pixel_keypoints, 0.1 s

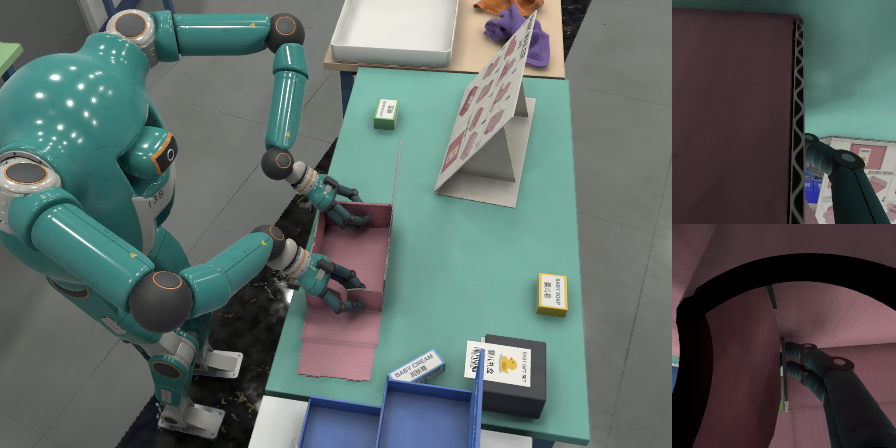R 44 158 1341, 76 52 39, 19 -75 63, 0, tips 0 -8 146, 12 6 146, -12 6 146. L 63 -18 1490, 81 48 34, 16 -74 66, 6, tips 0 11 144, 12 -12 144, -12 -12 145. Base. Camera 1139, -6 -66 -75

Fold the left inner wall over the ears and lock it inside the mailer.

R477573502520622501522607504t500521489i500476486m500485493 L483455508527484508525500505t500502500i500498500m500497500 B500500500
